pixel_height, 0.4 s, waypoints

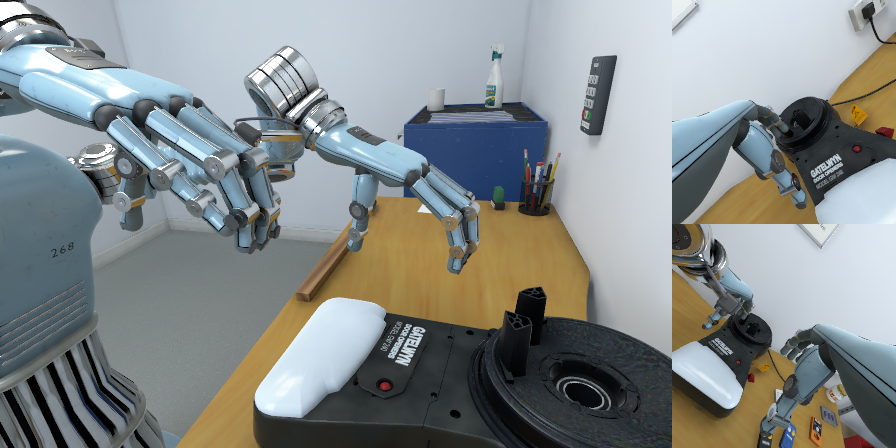R -126 106 289, 0 100 0, 95 0 -32, 108, tips 16 23 126, 25 155 127, 7 155 127, -11 156 122, -28 156 103. L 66 195 394, 0 100 0, -88 0 48, 108, tips 16 -27 128, 25 -151 128, 7 -151 128, -11 -151 122, -28 -157 102. Camera 410, -2 38 93, 100 6 0

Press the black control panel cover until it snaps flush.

R192219304 L405228228500500500501t500504499i500496499m500496499r500496500l500502501
